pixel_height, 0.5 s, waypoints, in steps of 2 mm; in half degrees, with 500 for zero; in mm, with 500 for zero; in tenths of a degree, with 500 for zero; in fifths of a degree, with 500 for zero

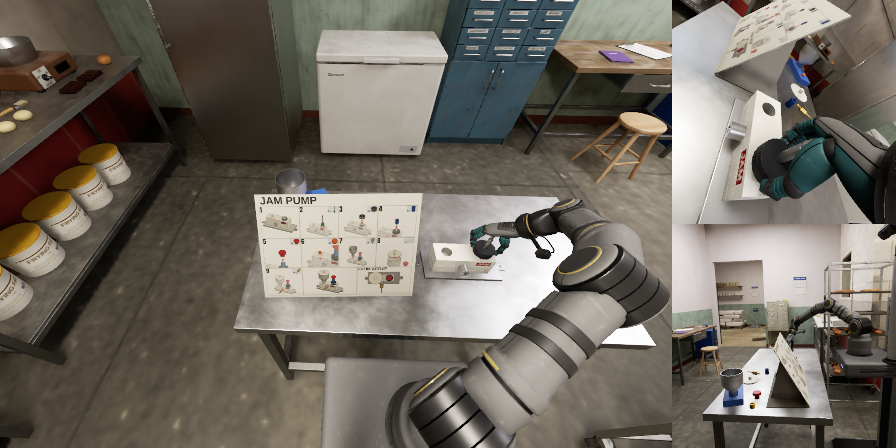R 424 647 456, 0 100 -1, -82 1 57, 46, tips 12 10 104, 20 69 105, 5 69 105. Base. Head 2 50. Camera 1546, 0 77 64, 100 0 0

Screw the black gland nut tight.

R484247450501622500485t502522497i499489499m500489498 B500500500
